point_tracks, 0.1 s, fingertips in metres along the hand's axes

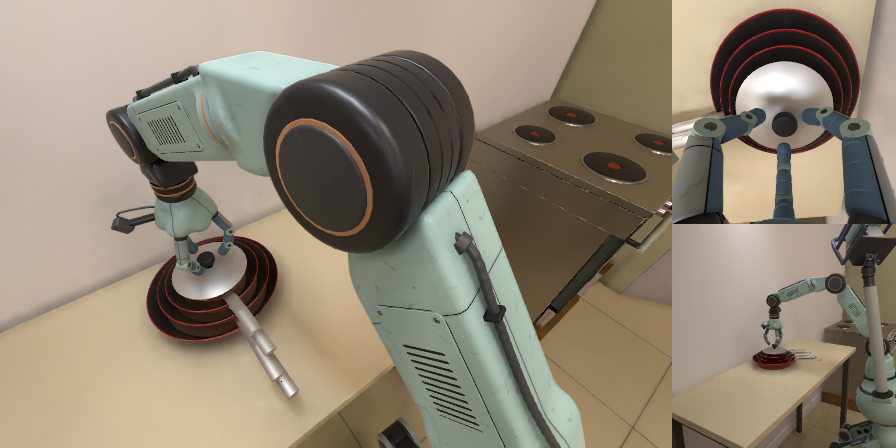R -247 57 583, -2 72 69, 4 -69 72, 48, tips 0 -32 147, 28 16 146, -28 16 147. Base. Camera 571, 0 -72 -69
0: (182.4, 204.8, 0.500)
1: (196.5, 268.1, 0.558)
2: (209.1, 240.4, 0.607)
3 thumb: (0.000, -0.032, 0.147)
4 index: (0.028, 0.016, 0.146)
5 middle: (-0.028, 0.016, 0.147)
base: (0.000, 0.000, 0.000)

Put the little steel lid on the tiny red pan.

0: (179.3, 190.2, 0.479)
1: (194.3, 257.6, 0.537)
2: (207.6, 229.7, 0.586)
3 thumb: (0.000, -0.033, 0.147)
5 middle: (-0.029, 0.016, 0.147)
